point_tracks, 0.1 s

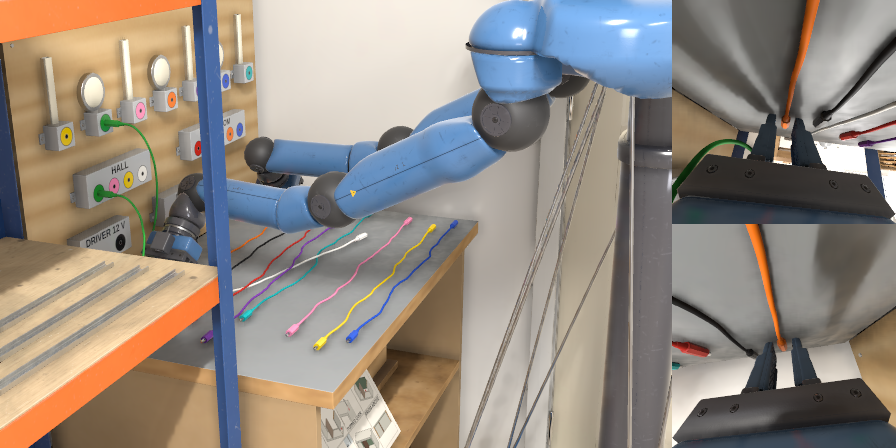R -105 -50 2248, 26 45 85, -94 -9 34, 24. L -336 135 1718, -32 87 -37, 88 13 -45, 24. Base. Camera 690, -2 -95 -32
0: (275.2, 177.0, 2.146)
1: (299.6, 202.7, 2.241)
2: (282.6, 201.1, 2.256)
10: (175.9, 239.1, 1.763)
11: (160.5, 299.1, 1.709)
12: (141.2, 295.0, 1.728)
base: (0.000, 0.000, 0.000)

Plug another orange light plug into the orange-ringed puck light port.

0: (275.2, 177.8, 2.147)
1: (299.5, 203.5, 2.242)
2: (282.5, 201.9, 2.257)
10: (175.9, 239.0, 1.763)
11: (160.5, 299.0, 1.709)
12: (141.2, 294.9, 1.728)
